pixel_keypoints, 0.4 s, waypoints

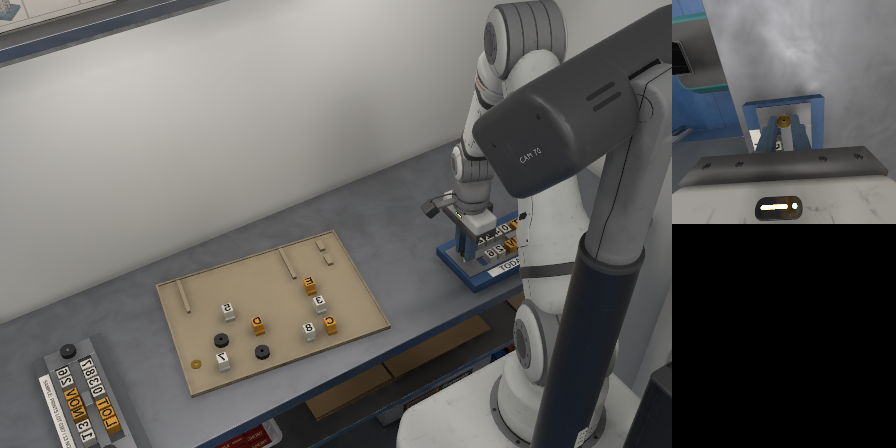R 257 52 1541, 4 73 68, -47 -58 66, 19. Base. Camera 1159, -4 -73 -68

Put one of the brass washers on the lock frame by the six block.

R632474503630545507624537499 B500500500
